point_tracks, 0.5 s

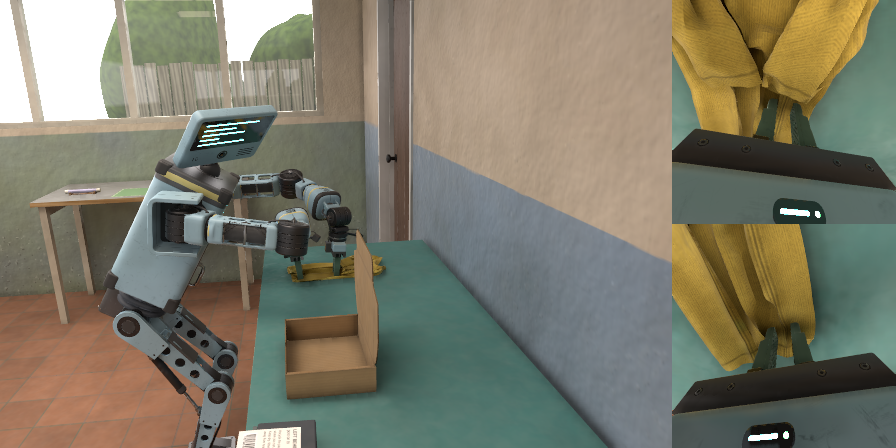R -131 185 1859, 16 95 28, 14 26 -95, 20. L 0 174 1878, -5 97 26, 15 26 -95, 20. Base. Camera 693, -3 -96 -27
0: (293.1, 242.8, 1.825)
1: (298.7, 271.6, 1.878)
2: (299.4, 275.5, 1.840)
10: (336.7, 239.1, 1.847)
11: (335.9, 272.1, 1.859)
12: (334.3, 268.3, 1.897)
base: (0.000, 0.000, 0.000)

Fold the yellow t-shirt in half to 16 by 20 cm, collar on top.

0: (293.3, 243.4, 1.816)
1: (299.0, 273.0, 1.862)
2: (299.5, 275.5, 1.839)
10: (337.2, 239.8, 1.839)
11: (336.0, 272.2, 1.857)
12: (335.0, 269.8, 1.882)
